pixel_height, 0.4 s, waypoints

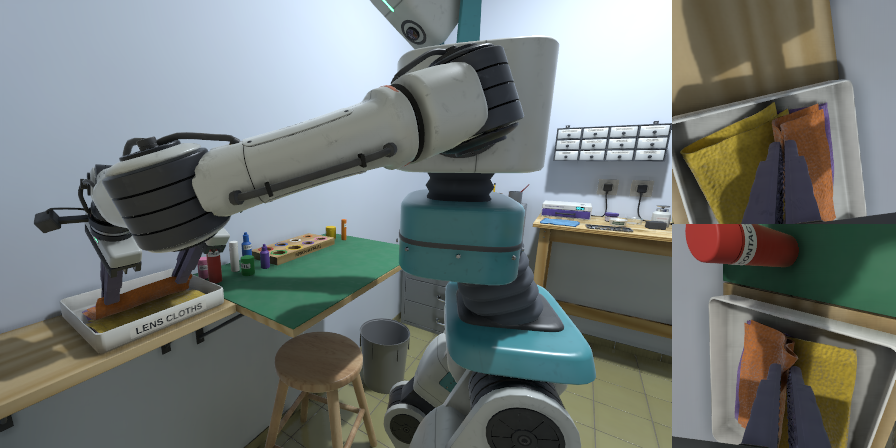R -362 269 696, -50 85 14, 67 49 -55, 8. L -450 268 588, -38 87 31, -68 -49 55, 3. Base. Camera 336, 0 21 98, 100 1 0

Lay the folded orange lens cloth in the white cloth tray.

R182280053501500500498 L112302054500500500502
